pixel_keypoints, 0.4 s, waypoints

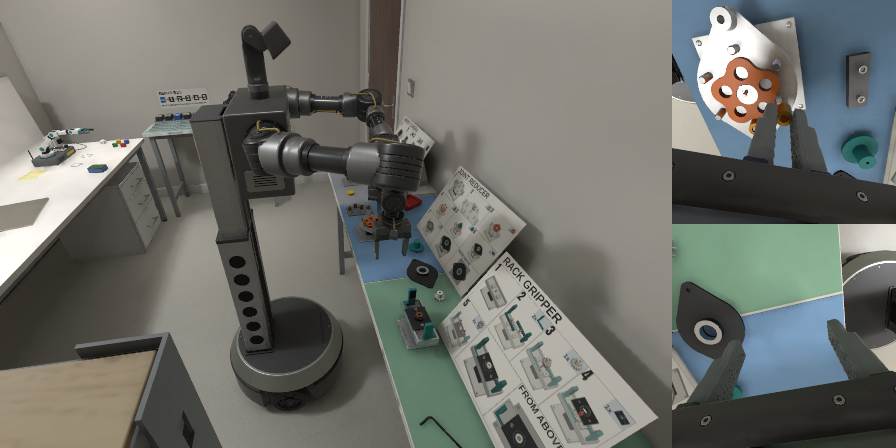R 178 96 1120, 4 83 55, -99 11 -10, 81. L 184 -36 1360, 4 83 55, 97 11 -23, 15. Base. Camera 818, -4 -84 -55

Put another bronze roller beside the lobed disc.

R555497500 L546447502547487503543486500 B500500500
